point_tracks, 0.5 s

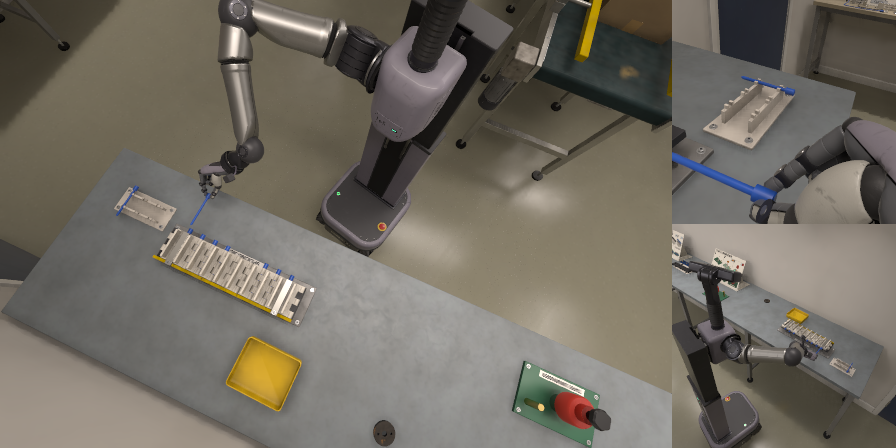R -367 -87 870, -31 78 55, -91 -40 6, 2, tips 13 28 104, 13 48 106, 5 38 53, -8 36 47. Base. Camera 912, 5 -28 -96
0: (211.1, 155.1, 0.805)
1: (211.1, 194.2, 0.869)
2: (204.3, 191.2, 0.871)
3: (0.013, 0.028, 0.104)
4: (0.013, 0.048, 0.106)
5: (0.005, 0.038, 0.053)
6: (-0.008, 0.036, 0.047)
base: (0.000, 0.000, 0.000)

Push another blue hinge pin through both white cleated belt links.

0: (252.5, 175.1, 0.802)
1: (249.3, 212.7, 0.867)
2: (243.0, 209.9, 0.869)
3: (0.014, 0.040, 0.101)
4: (0.016, 0.034, 0.100)
5: (0.005, 0.038, 0.052)
